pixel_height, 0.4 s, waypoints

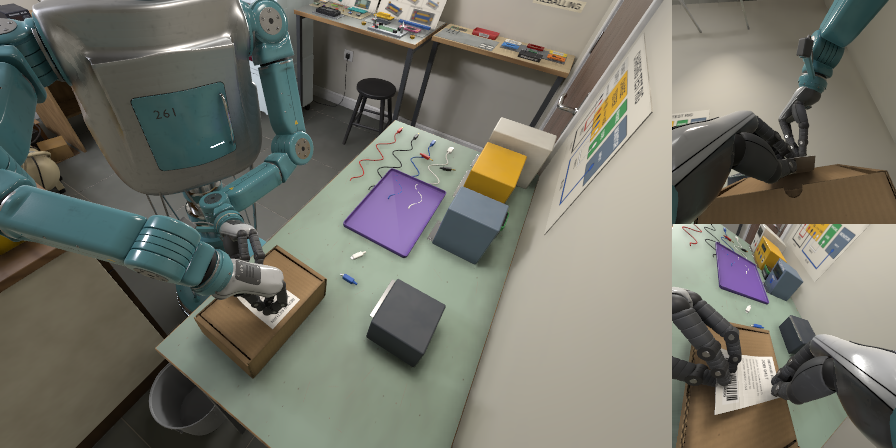R -91 528 271, 0 100 0, 99 0 15, 0, tips 15 41 125, 21 51 126, 4 50 125. L -135 543 337, 30 37 -88, -59 80 13, 0, tips 15 -41 124, 22 -50 125, 4 -56 125. Base. Camera 644, 5 74 67, 100 -7 0

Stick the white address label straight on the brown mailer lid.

R275303089500501500500t500504499i500496499m500499500 L246276099500500500500t501493498i499506498m500501499 B500500500
